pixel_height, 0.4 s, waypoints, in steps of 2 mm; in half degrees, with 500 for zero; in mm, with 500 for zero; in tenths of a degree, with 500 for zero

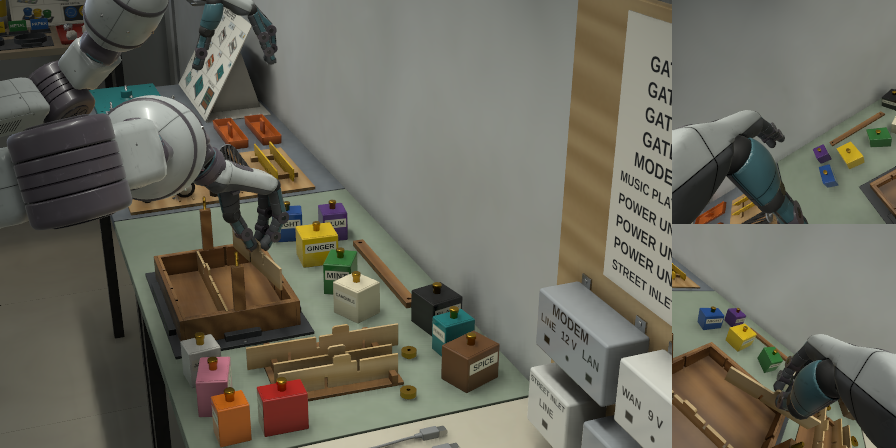R -151 700 1551, 8 99 6, 87 -10 49, 0, tips 21 48 153, 34 68 154, 8 68 155. L -209 476 1914, 0 100 0, -95 0 -32, 119, tips 22 14 152, 34 -129 154, 9 -130 154. Base. Camera 1708, -1 40 92, 100 2 0

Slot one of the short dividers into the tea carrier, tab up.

R238228502502436502500t501510497i499496498m500496498 L233057616t500500500i499500500m500500500 B500500500
